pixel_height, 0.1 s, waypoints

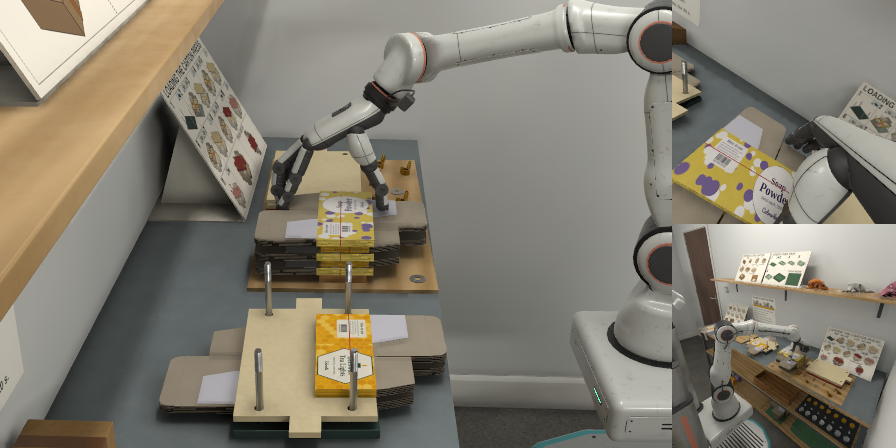R -3 666 1518, -2 99 -11, -100 -1 1, 136, tips 22 -24 171, 29 154 175, 5 157 173, -18 158 168, -39 153 142. Base. Camera 759, 0 42 91, 100 -1 0

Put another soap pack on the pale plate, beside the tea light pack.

R330202094t500510505i500491503m500489505r500490505l500492505 B500501500
